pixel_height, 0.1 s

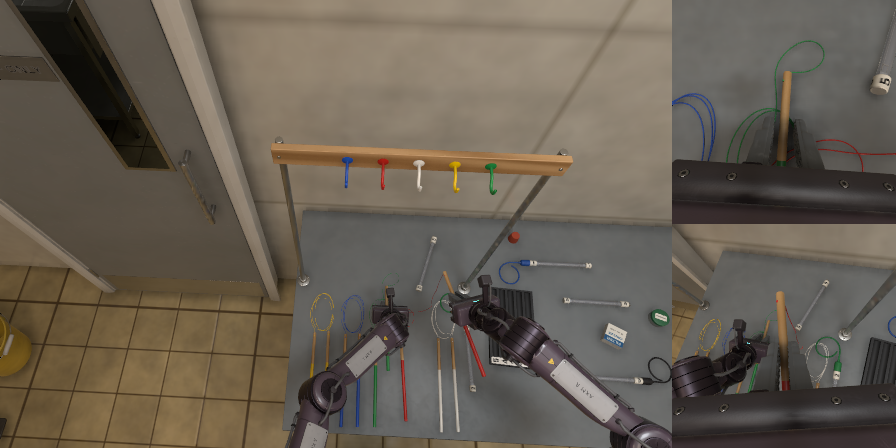R 313 1178 386, -24 78 58, 96 9 28, 9. L 172 1514 467, 1 82 57, 100 0 -3, 21. Base. Camera 1533, 0 89 45, 100 0 0

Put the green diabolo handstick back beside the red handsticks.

R455296355500500500491 L386304019500500500479 B500500500
